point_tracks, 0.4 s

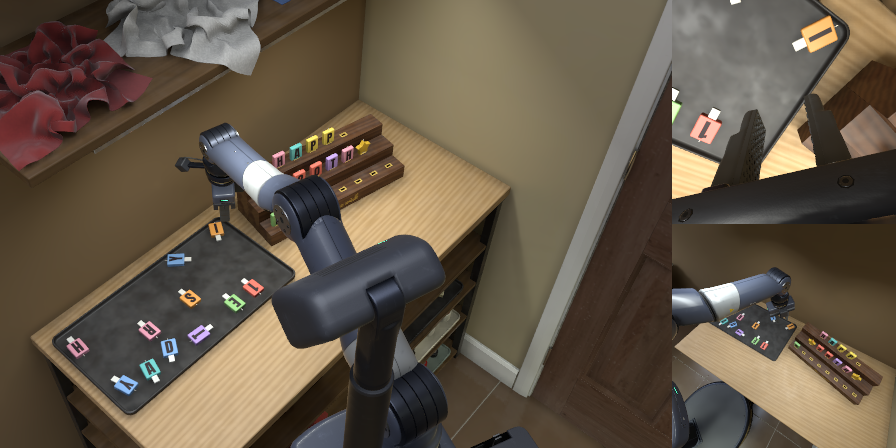R -251 -34 1769, -8 57 81, -14 -82 56, 34. Base. Camera 1461, 4 -67 -74
0: (221.2, 174.6, 1.671)
1: (224.1, 217.6, 1.753)
2: (222.6, 198.4, 1.784)
base: (0.000, 0.000, 0.000)

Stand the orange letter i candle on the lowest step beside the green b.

0: (217.9, 179.6, 1.689)
1: (225.1, 214.4, 1.785)
2: (214.2, 204.2, 1.797)
